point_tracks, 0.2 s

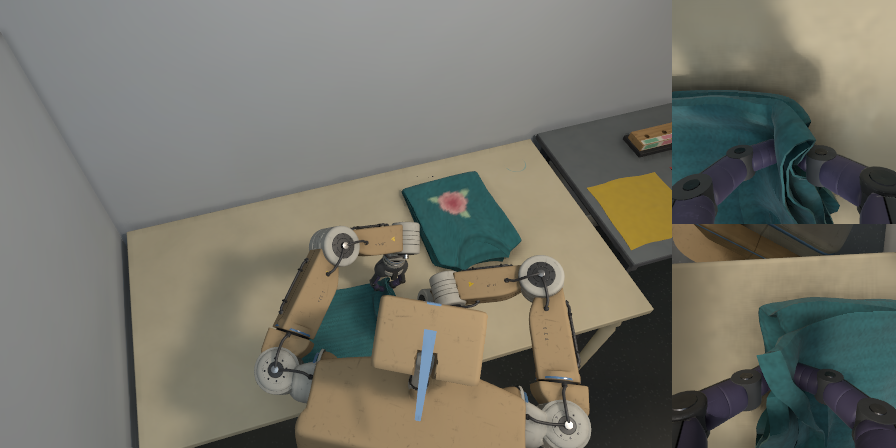R 187 331 1447, -20 62 76, -96 1 -27, 3, tips 0 -10 143, 0 9 144. L 142 187 1562, -9 61 79, 98 -9 18, 1, tips 0 10 143, 0 -8 143. Base. Camera 1409, -3 -60 -80
0: (418.4, 324.3, 1.356)
1: (408.1, 345.4, 1.450)
2: (400.2, 346.0, 1.444)
3: (0.000, -0.010, 0.143)
4: (0.000, 0.009, 0.144)
10: (390.8, 264.6, 1.468)
11: (387.3, 286.8, 1.564)
12: (380.4, 287.5, 1.560)
13: (0.000, 0.010, 0.143)
14: (0.000, -0.008, 0.143)
base: (0.000, 0.000, 0.000)

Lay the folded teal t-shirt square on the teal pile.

0: (418.2, 323.2, 1.351)
1: (407.7, 344.3, 1.444)
2: (400.8, 344.9, 1.439)
3: (0.000, 0.012, 0.131)
4: (0.000, -0.024, 0.122)
10: (389.4, 263.2, 1.461)
11: (386.7, 285.5, 1.558)
12: (380.1, 286.3, 1.555)
13: (0.000, -0.012, 0.130)
14: (0.000, 0.024, 0.122)
